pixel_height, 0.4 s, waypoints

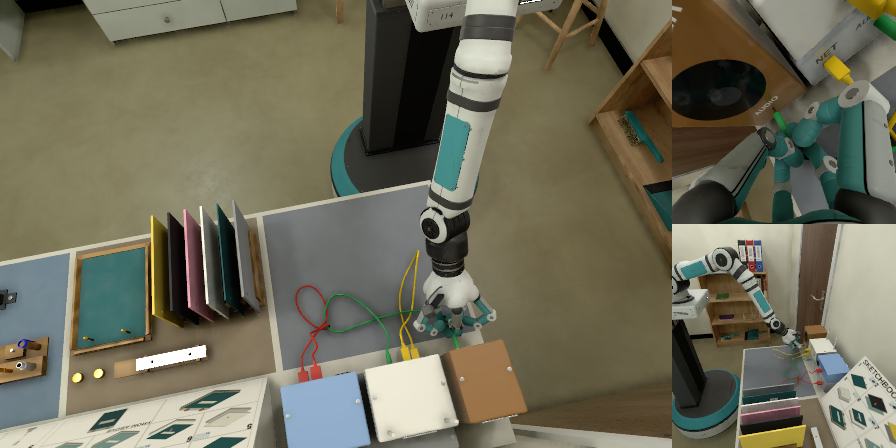R 208 882 143, 15 72 -68, -3 69 73, 14, tips 0 21 117, 26 -8 108, 8 7 148, -10 8 148, -26 -8 108. Base. Camera 927, -3 91 40, 100 4 0

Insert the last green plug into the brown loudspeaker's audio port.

R454335046500500500486i500500500m490498496r509498496l500500500 B500500500
